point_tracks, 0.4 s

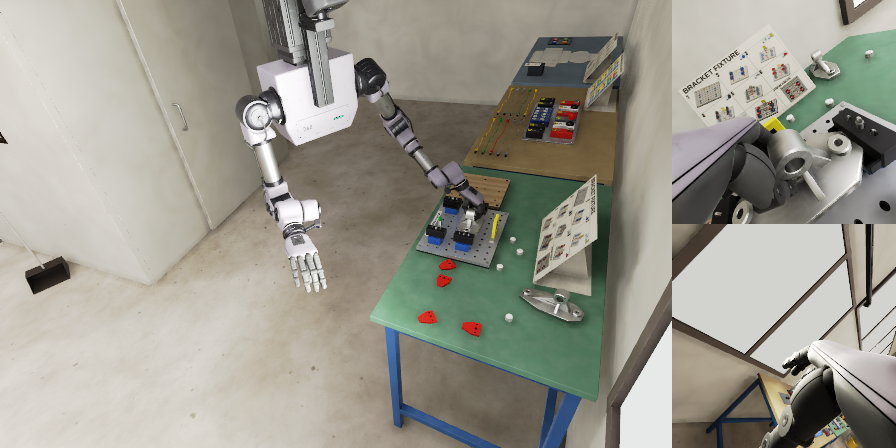R -59 157 1057, 20 98 7, 29 1 -96, 96, tips 15 -12 123, 26 105 124, 5 106 125, -16 106 122, -40 102 103. L 597 -31 1705, 12 83 55, -83 -22 51, 12, tips 15 -32 124, 22 -59 125, 5 -59 125, -12 -43 55, -28 -40 51. Base. Camera 1152, -13 -79 -60
0: (304.3, 237.8, 1.049)
1: (308.6, 277.9, 1.112)
2: (318.5, 284.3, 1.001)
3: (0.015, -0.012, 0.123)
4: (0.026, 0.105, 0.124)
5: (0.005, 0.106, 0.125)
6: (-0.016, 0.106, 0.122)
7: (-0.040, 0.102, 0.103)
10: (473.5, 192.1, 1.639)
11: (467.8, 215.2, 1.713)
12: (475.1, 216.7, 1.697)
13: (0.015, -0.032, 0.124)
14: (0.022, -0.059, 0.125)
15: (0.005, -0.059, 0.125)
16: (-0.012, -0.043, 0.055)
17: (-0.028, -0.040, 0.051)
base: (0.000, 0.000, 0.000)

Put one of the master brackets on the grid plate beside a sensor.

0: (304.4, 237.7, 1.049)
1: (308.7, 277.9, 1.112)
2: (318.6, 284.3, 1.001)
10: (473.6, 192.3, 1.640)
11: (467.5, 215.3, 1.715)
12: (475.4, 217.0, 1.697)
13: (0.015, -0.032, 0.123)
14: (0.022, -0.060, 0.125)
15: (0.005, -0.060, 0.125)
16: (-0.012, -0.042, 0.056)
